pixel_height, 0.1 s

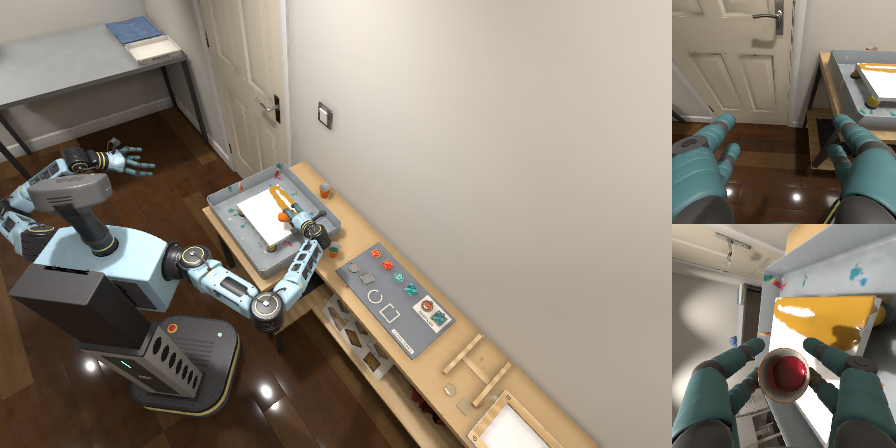R -88 1037 825, -47 44 77, 41 88 -25, 38, tips 19 -27 131, 19 27 131, -19 28 131, -19 -28 131. L -678 977 1005, 64 52 57, 67 0 -74, 100, tips 19 58 131, 19 -58 131, -19 -58 131, -19 58 131. Base. Camera 1174, 6 79 60, 100 -8 0

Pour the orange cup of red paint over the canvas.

R292213138503500514501t500500500i500500500m500490499r500510498 L143161197500500500501i500500500m500500500r500500500 B500500500
